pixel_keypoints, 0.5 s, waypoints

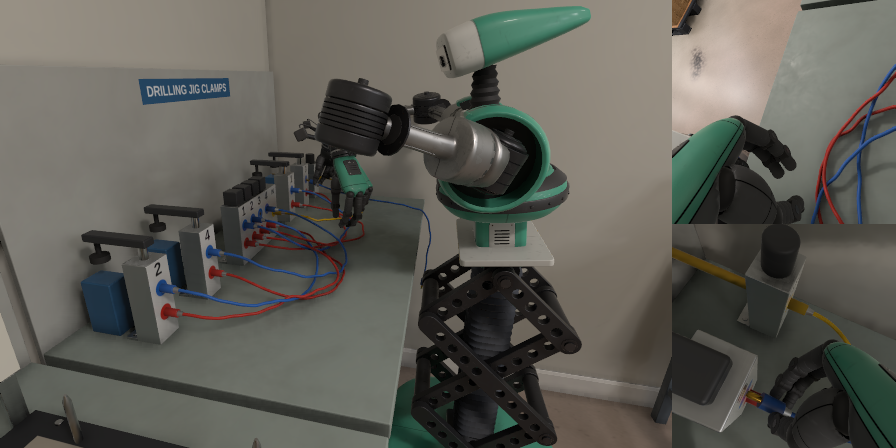R -74 -156 1446, -40 92 5, 24 5 97, 8, tips 14 35 124, 23 59 125, 6 58 125, -10 42 56, -22 42 51. L 11 -15 905, -18 84 52, -51 -53 68, 25, tips 15 -27 124, 24 -67 125, 6 -67 125, -10 -40 66, -21 -39 59. Base. Camera 1310, 0 -94 -35

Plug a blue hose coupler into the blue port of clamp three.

R491391501477435504479435497t503527489i498487495m499488494r500500500l501499500 L514418500500482497508495502t500501500i500500499m500500500r500500500l500500500 B500500500
